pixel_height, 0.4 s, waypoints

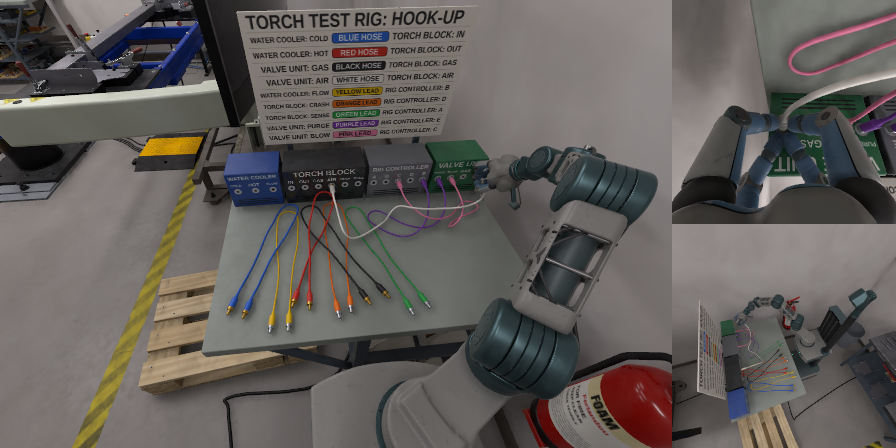R 484 599 731, -11 72 68, -78 -49 39, 12, tips 0 -21 156, 19 0 155, 0 10 151, -10 0 151. Base. Head -6 49. Camera 687, 0 75 66, 100 0 0

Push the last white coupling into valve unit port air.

R481177088500500500488t500510495i484501491m500494496r506500496 E500500
